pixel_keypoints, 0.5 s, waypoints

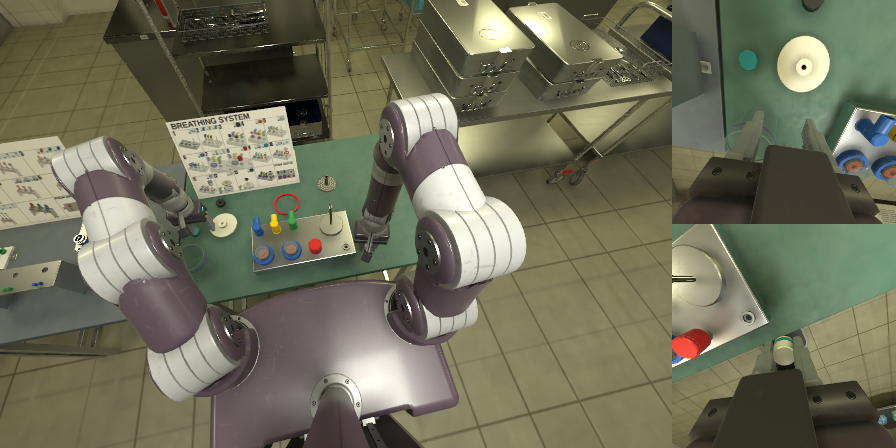R 99 69 812, -1 46 89, 100 7 -2, 27. L -447 13 859, -1 46 89, 98 -17 10, 56. Base. Camera 890, -1 -47 -88

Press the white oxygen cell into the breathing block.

R531504503522528502532530502 L346477510376501508353507509 B558573502
